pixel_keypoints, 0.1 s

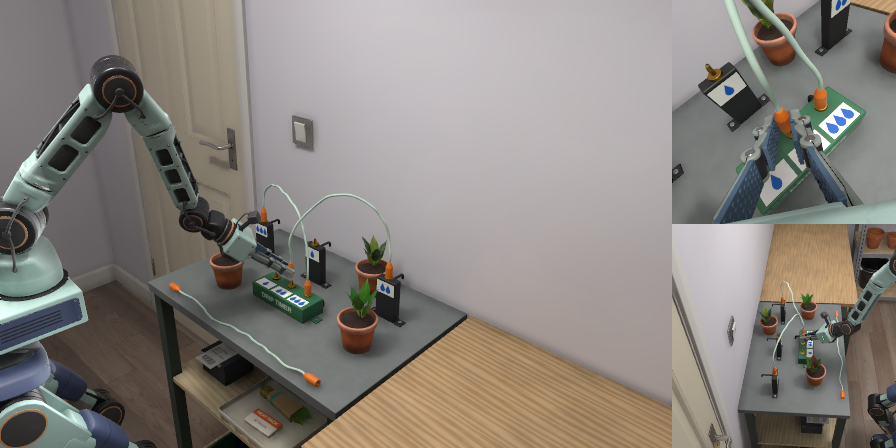R -132 116 1466, 72 50 48, 28 43 -86, 17. Camera 827, 0 -91 -42

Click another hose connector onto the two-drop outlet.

R411535502448562496450568506
